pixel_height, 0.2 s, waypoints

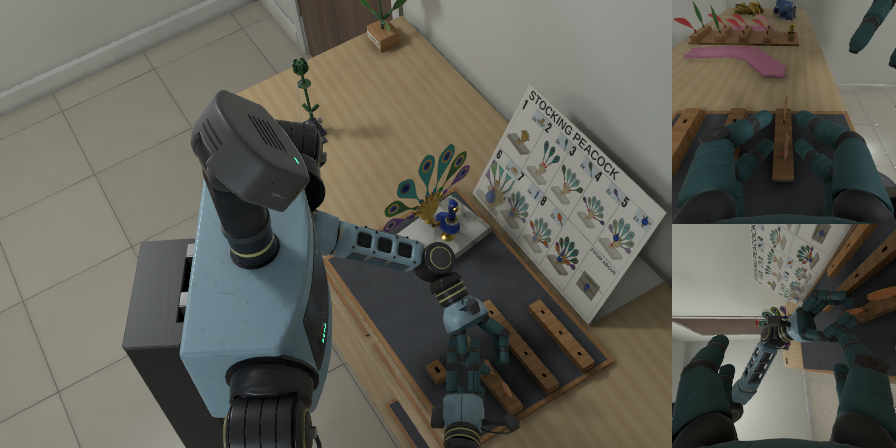R 32 1454 789, 13 20 97, 4 98 -21, 112, tips 19 -66 131, 19 66 131, -19 66 131, -19 -66 131. L 83 1584 870, 42 50 -76, -87 0 -49, 24, tips 19 20 131, 19 -20 131, -19 -20 131, -19 20 131. Base. Camera 1669, -11 78 61, 99 14 0

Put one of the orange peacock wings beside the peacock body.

R465368216500500500500i500500500m500500500r500500500 L490361084500500500501t500501500i500500500m500500500r500499500 B500500500
